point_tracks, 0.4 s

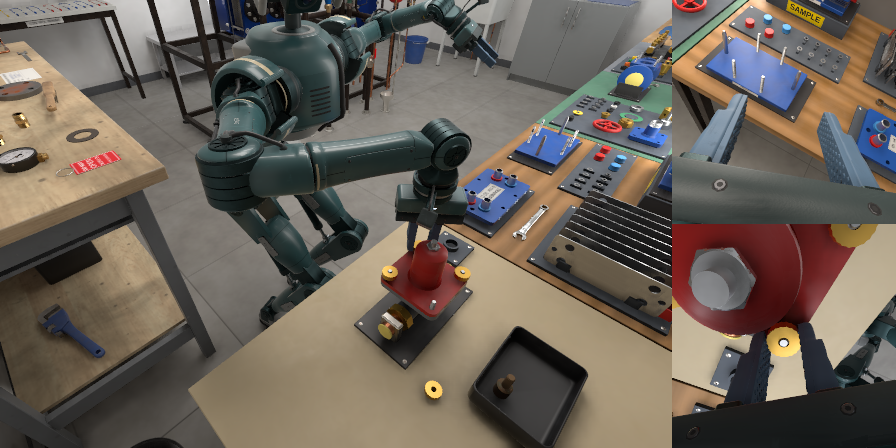R 159 37 645, 0 74 67, -100 -6 7, 25. L 455 -482 1000, 75 65 11, -42 61 -67, 60. Base. Camera 1354, 1 -74 -67
0: (431.2, 191.8, 0.564)
1: (431.5, 243.6, 0.643)
2: (407.2, 242.1, 0.646)
10: (461.5, 28.5, 0.986)
11: (489.2, 61.8, 0.973)
12: (492.5, 54.0, 1.027)
base: (0.000, 0.000, 0.000)

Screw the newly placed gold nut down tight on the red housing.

0: (431.7, 192.3, 0.563)
1: (423.3, 246.6, 0.637)
2: (416.3, 240.0, 0.650)
10: (461.6, 28.6, 0.986)
11: (489.3, 61.9, 0.973)
12: (492.5, 54.0, 1.027)
